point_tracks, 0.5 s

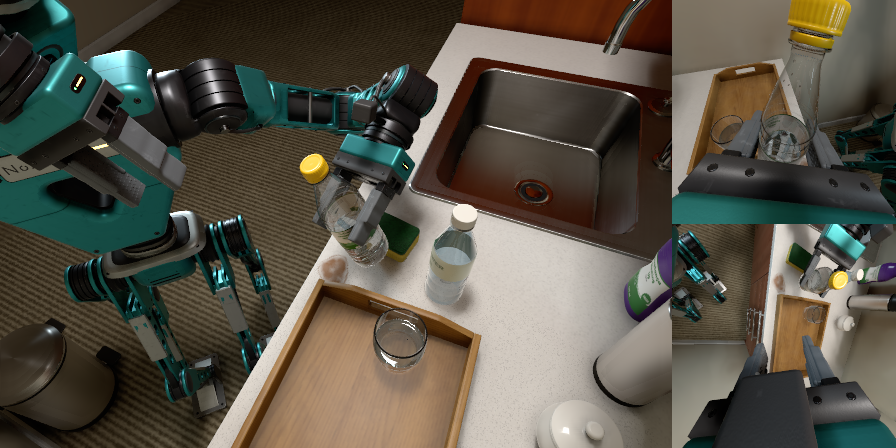R -187 -42 410, 49 50 72, 87 -25 -42, 51. L 6 3 556, -46 89 -5, -72 -34 61, 57. Camera 616, -6 -62 -78
0: (25.6, 94.8, 0.324)
1: (125.9, 190.9, 0.425)
2: (174.1, 170.0, 0.395)
10: (379.8, 148.3, 0.562)
11: (319.9, 216.2, 0.579)
12: (361.0, 235.6, 0.533)

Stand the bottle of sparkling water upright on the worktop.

0: (11.4, 95.6, 0.323)
1: (115.0, 191.8, 0.424)
2: (162.7, 171.0, 0.394)
10: (434.9, 123.1, 0.619)
11: (390.2, 190.4, 0.605)
12: (438.8, 198.4, 0.574)
